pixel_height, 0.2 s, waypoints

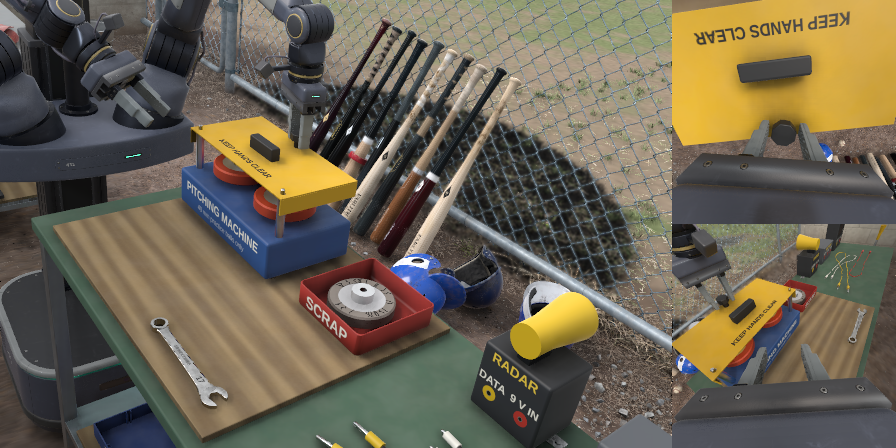R -273 475 1154, 78 57 -25, -31 1 -95, 48. L -13 532 1251, 0 100 0, -43 0 90, 42. Base. Camera 736, 6 50 87, 99 -11 0

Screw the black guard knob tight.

R153113261 L298136205500446500500 B500500500
